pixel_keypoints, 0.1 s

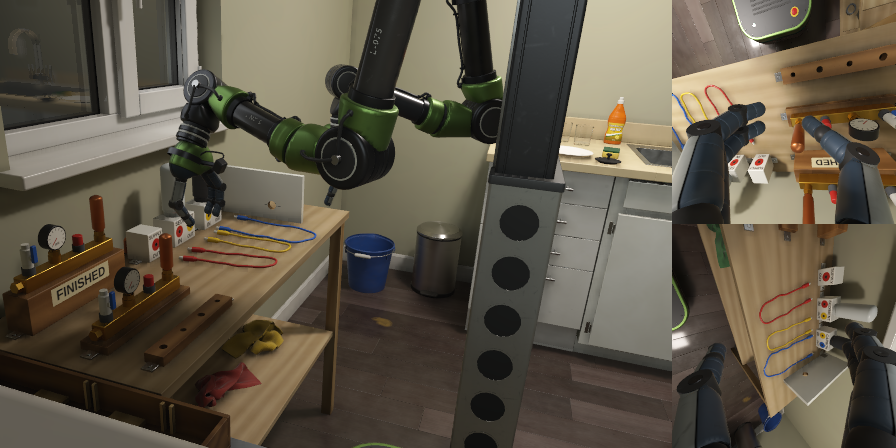R -69 -107 1270, -62 66 43, -72 -69 2, 126, tips 0 -75 146, 12 74 147, -12 74 147. L -271 -21 1104, 5 89 46, -58 40 -71, 40, tips 0 29 145, 12 -28 147, -12 -28 147. Base. Camera 1377, 5 -94 -34

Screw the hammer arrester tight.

done
